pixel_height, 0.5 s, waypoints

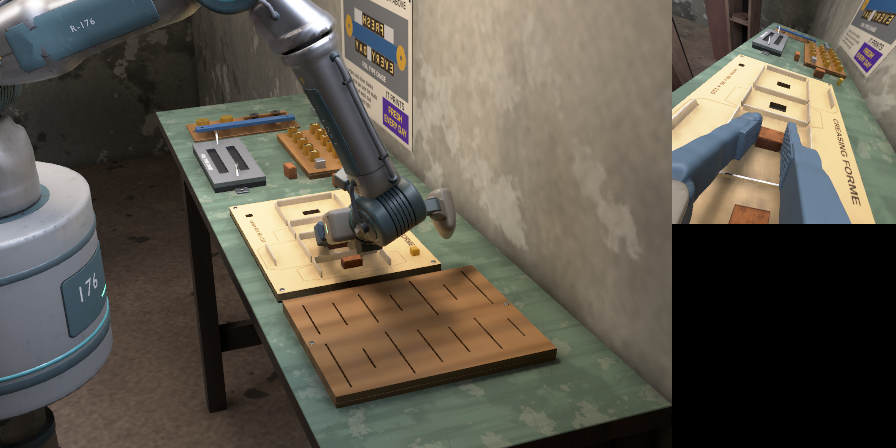R -7 628 1332, -25 50 83, 95 -1 30, 28. Base. Camera 651, -1 42 91, 100 3 0

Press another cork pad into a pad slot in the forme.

R344232019500501501472 B500500500
